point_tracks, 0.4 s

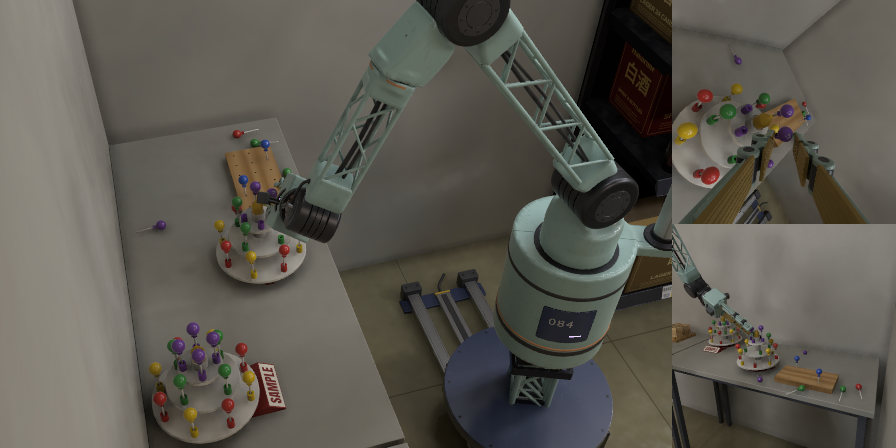R -131 -62 1775, -26 -14 96, 41 -91 -2, 34. Base. Camera 1397, 0 -72 -69
0: (288.2, 201.8, 1.660)
1: (272.8, 206.7, 1.775)
2: (282.3, 185.2, 1.774)
base: (0.000, 0.000, 0.000)

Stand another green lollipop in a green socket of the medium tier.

0: (291.8, 201.0, 1.646)
1: (276.1, 206.4, 1.761)
2: (285.7, 184.8, 1.760)
